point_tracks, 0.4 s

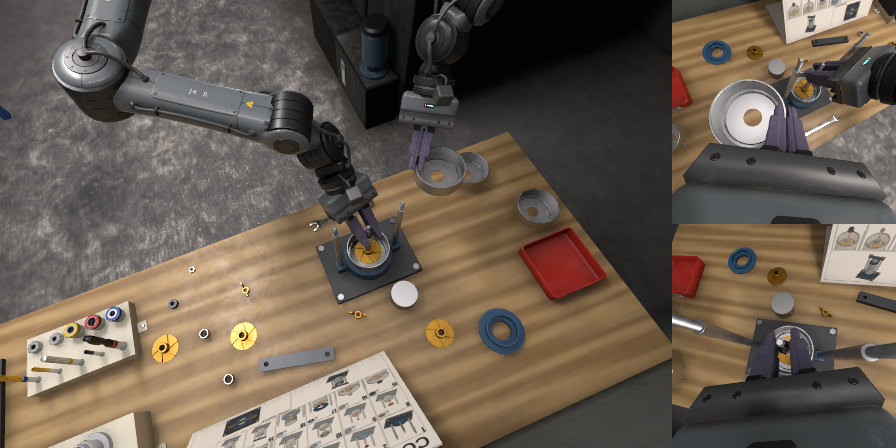R 67 23 724, 46 76 46, -77 59 -22, 20. L 154 -116 687, -10 89 44, -97 -19 16, 5. Base. Camera 821, -7 -42 -90
0: (341.3, 186.1, 0.670)
1: (375.7, 228.7, 0.729)
2: (360.8, 240.6, 0.720)
10: (429.8, 95.5, 0.634)
11: (409.6, 160.7, 0.689)
12: (422.8, 162.8, 0.685)
base: (0.000, 0.000, 0.000)

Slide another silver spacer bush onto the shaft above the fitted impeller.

0: (342.6, 199.2, 0.716)
1: (371.5, 241.0, 0.773)
2: (364.4, 246.8, 0.768)
10: (429.8, 95.0, 0.634)
11: (411.1, 160.6, 0.688)
12: (421.7, 162.2, 0.685)
